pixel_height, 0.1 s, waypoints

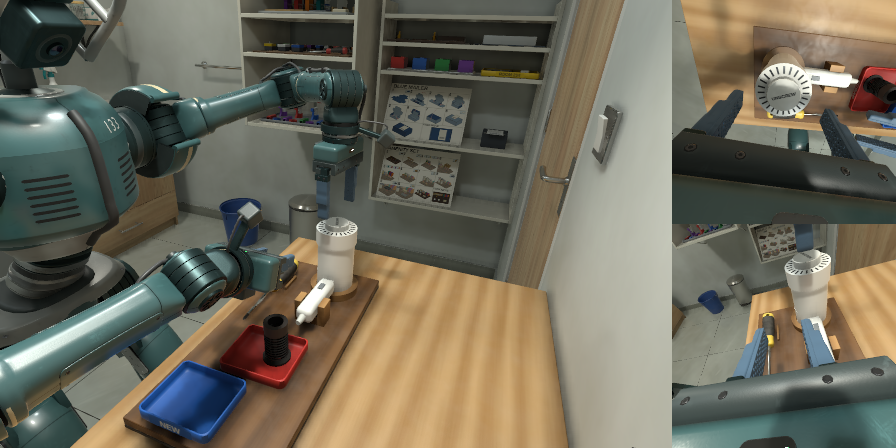R -92 342 583, 33 35 88, 93 1 -36, 41. L 12 290 706, 0 100 0, -48 0 -88, 94. Base. Camera 508, 1 43 90, 100 -3 0

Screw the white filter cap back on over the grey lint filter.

R274256166 L309180253500500500500 B500500500
